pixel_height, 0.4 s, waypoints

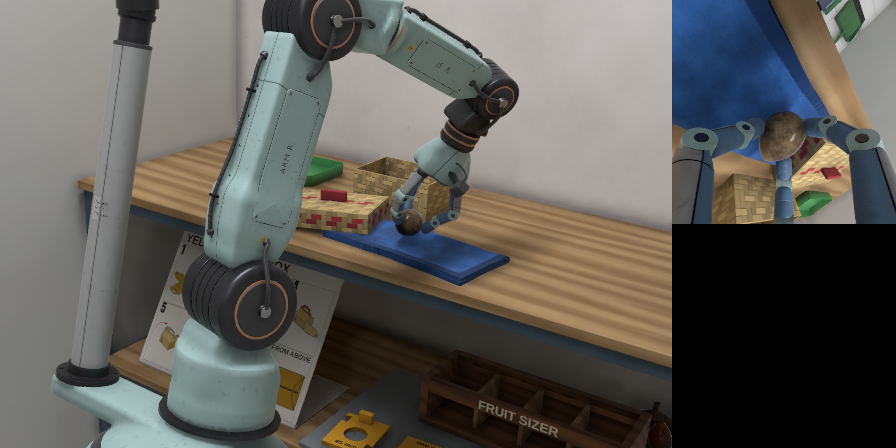R 145 479 1361, -40 90 15, -86 -43 28, 43, tips 0 -30 146, 26 15 146, -25 14 146. Base. Camera 536, 1 34 94, 100 -4 0

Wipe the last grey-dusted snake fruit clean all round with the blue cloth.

R399217053539539487486t500510497i488493495m512494496 B500500500
